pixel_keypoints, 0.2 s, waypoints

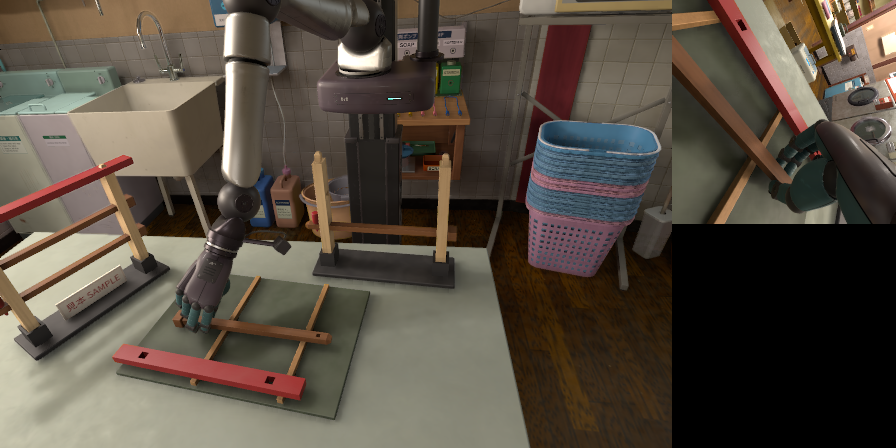R -244 182 777, -29 75 60, -21 56 -80, 13, tips 16 32 125, 21 60 126, 4 60 126, -10 40 66, -21 39 60. Base. Camera 590, -8 -83 -55

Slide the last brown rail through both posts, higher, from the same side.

R378579500373637493369648507t500511498i500493497m501493498r500500500l500500500 B500500500
